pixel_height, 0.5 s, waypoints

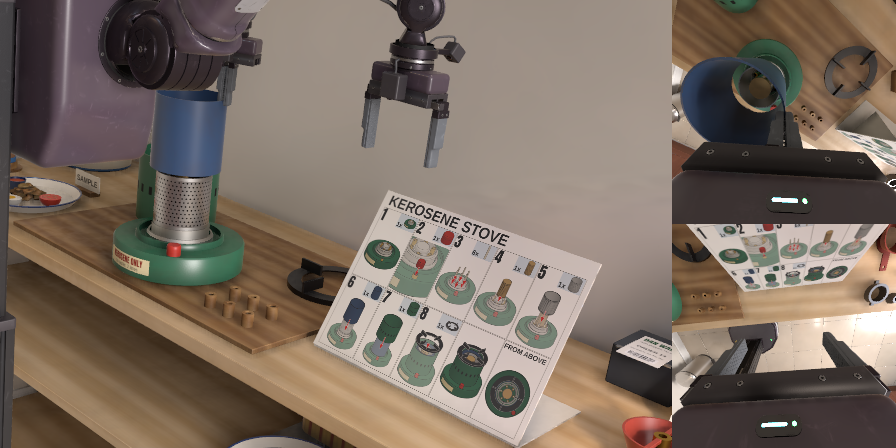R 131 304 1404, 0 100 0, 73 0 -69, 110. L -171 343 1843, -2 100 1, 97 2 -23, 1. Base. Camera 703, 4 29 96, 99 -12 0

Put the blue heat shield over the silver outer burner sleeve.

R398148399500500500500 L219143271499500500499 B500500500
